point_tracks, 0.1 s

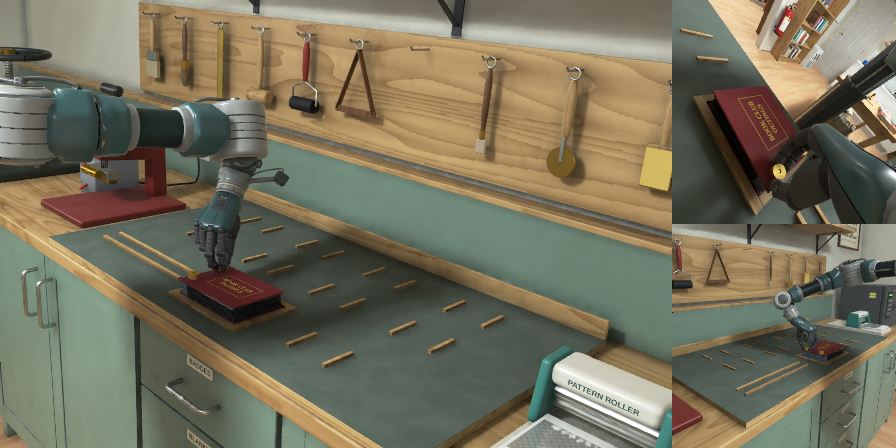R -230 77 1468, -6 96 28, -30 25 -92, 17, tips 15 31 124, 24 64 126, 6 63 126, -10 40 66, -21 39 60. Base. Camera 612, 6 -95 -31
0: (223.2, 204.2, 1.434)
1: (226.1, 258.3, 1.485)
2: (217.9, 263.9, 1.451)
3: (0.015, 0.031, 0.124)
4: (0.024, 0.064, 0.126)
5: (0.006, 0.063, 0.126)
6: (-0.010, 0.040, 0.066)
7: (-0.021, 0.039, 0.060)
base: (0.000, 0.000, 0.000)

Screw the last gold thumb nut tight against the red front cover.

0: (223.7, 204.5, 1.434)
1: (227.7, 258.4, 1.486)
2: (217.4, 264.0, 1.452)
6: (-0.010, 0.040, 0.065)
